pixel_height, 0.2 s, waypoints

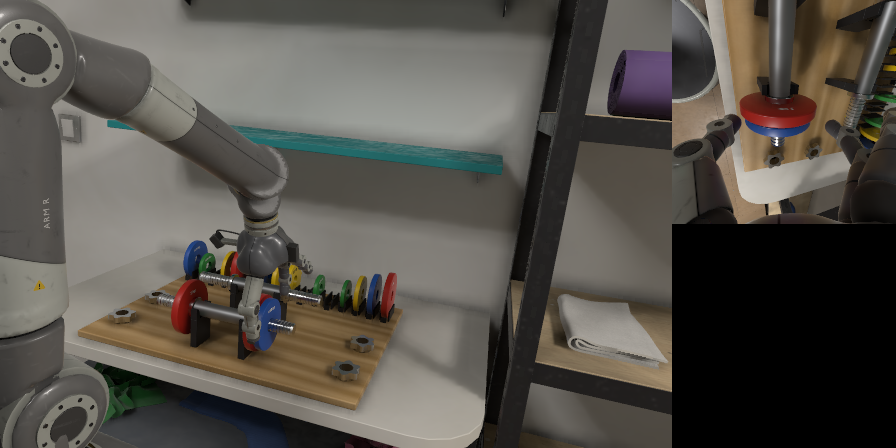R -93 396 887, 9 96 28, 29 -29 91, 117, tips 0 -71 176, 30 125 157, 0 69 178, -30 125 157. Base. Camera 522, 2 24 97, 100 -9 0

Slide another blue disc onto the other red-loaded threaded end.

R267282169504500499501t500500500i500500500m500500500r500499501 B500500500
